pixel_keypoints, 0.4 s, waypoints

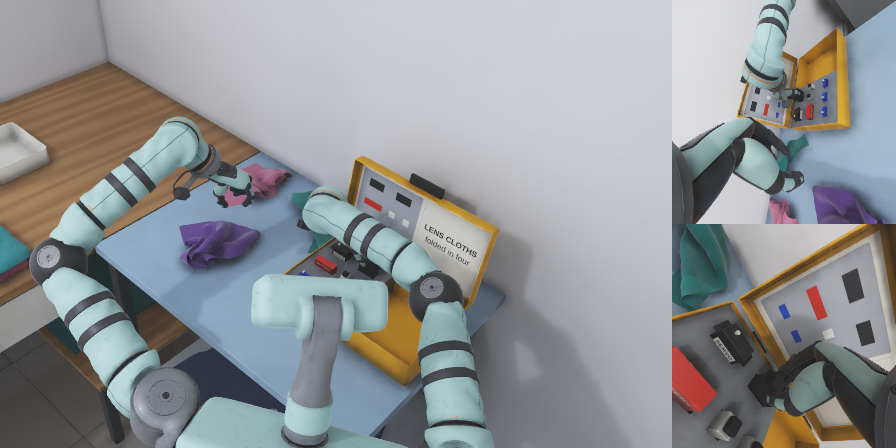R 69 74 1483, 19 85 49, 66 -48 57, 15, tips 13 24 104, 18 51 106, 4 52 106. L -200 -41 1392, -10 56 82, -98 6 -16, 16, tips 12 -20 104, 13 -59 105, 6 -37 62. Base. Camera 1910, 6 -76 -65

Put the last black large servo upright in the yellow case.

R521483504528559506534551501t502520493i499486494m499493496 L398410500392468500407467500t500500500i500500500m500500500 B500500500
